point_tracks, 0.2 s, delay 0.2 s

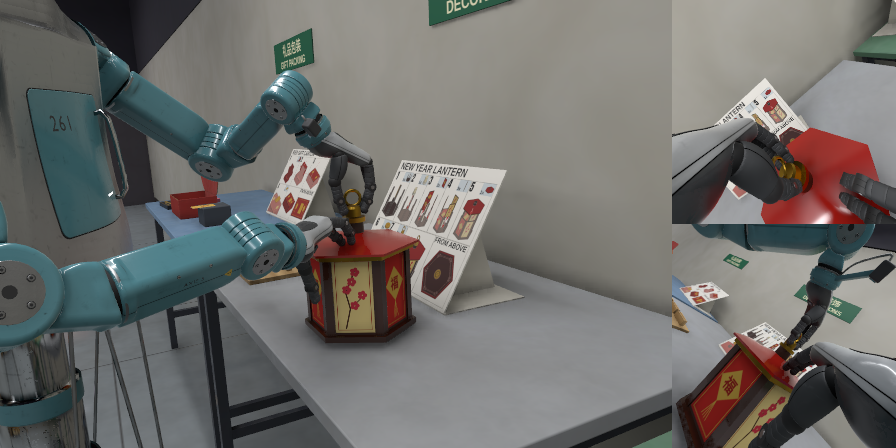R -9 69 884, 36 63 68, 41 -77 50, 96, tips 15 -12 123, 22 101 125, 4 106 126. L 32 -32 962, 8 98 18, -87 15 -46, 22, tips 15 -27 125, 22 -64 126, 4 -65 126. Base. Camera 385, -7 -98 -19
0: (299.2, 218.5, 0.802)
1: (314.2, 294.9, 0.855)
2: (343.4, 237.7, 0.913)
3: (0.015, -0.012, 0.123)
4: (0.022, 0.101, 0.125)
5: (0.004, 0.106, 0.126)
10: (348.3, 137.2, 0.939)
11: (342.7, 206.9, 0.952)
12: (363.1, 203.6, 0.971)
13: (0.015, -0.027, 0.125)
14: (0.022, -0.064, 0.126)
15: (0.004, -0.065, 0.126)
base: (0.000, 0.000, 0.000)

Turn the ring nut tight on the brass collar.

0: (299.5, 221.6, 0.805)
1: (314.8, 296.1, 0.858)
2: (341.7, 244.5, 0.913)
4: (0.022, 0.091, 0.128)
5: (0.004, 0.106, 0.125)
10: (348.2, 138.4, 0.940)
11: (345.6, 206.5, 0.965)
12: (358.9, 206.1, 0.960)
13: (0.016, -0.039, 0.122)
14: (0.021, -0.056, 0.123)
15: (0.004, -0.061, 0.124)
